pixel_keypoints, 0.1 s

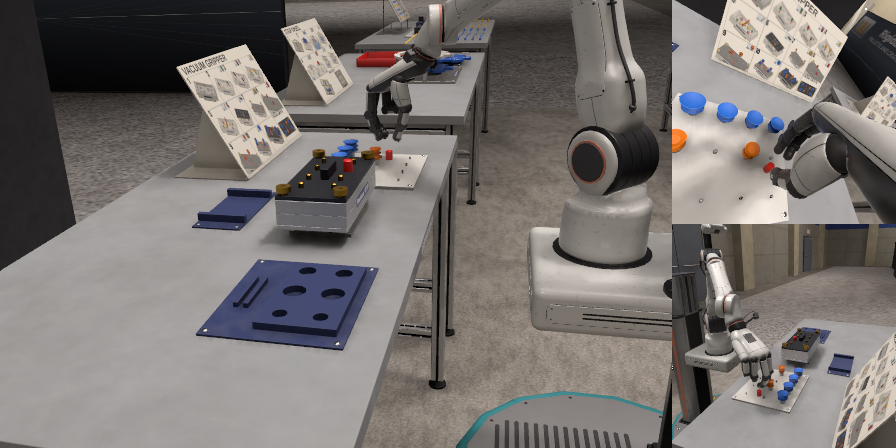R 131 -224 1646, 4 93 37, -78 -20 60, 23, tips 21 44 176, 34 88 178, 9 89 178, -14 57 94, -30 55 84. Base. Camera 468, -4 -93 -37

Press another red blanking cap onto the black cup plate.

R551290499t500500501i500500500r500500500l500500500 B500500500
